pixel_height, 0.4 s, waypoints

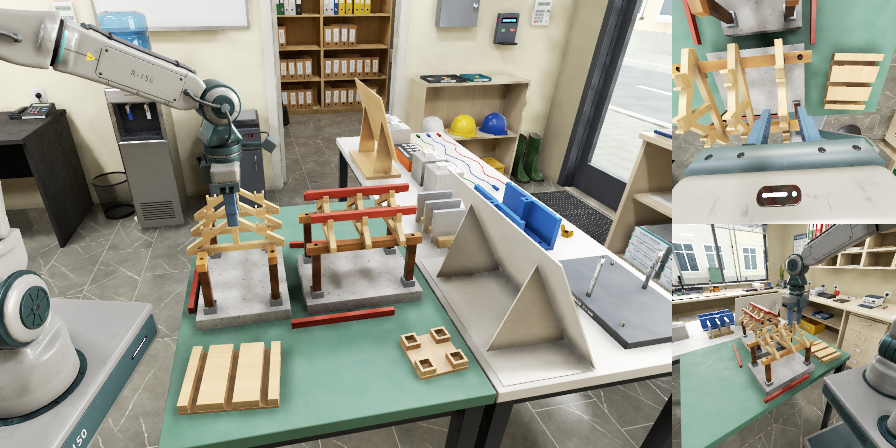R -206 396 746, 1 100 1, 19 1 -98, 38. Base. Camera 637, 0 49 87, 100 0 0

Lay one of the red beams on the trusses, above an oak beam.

R240201278503501496500 B500500500
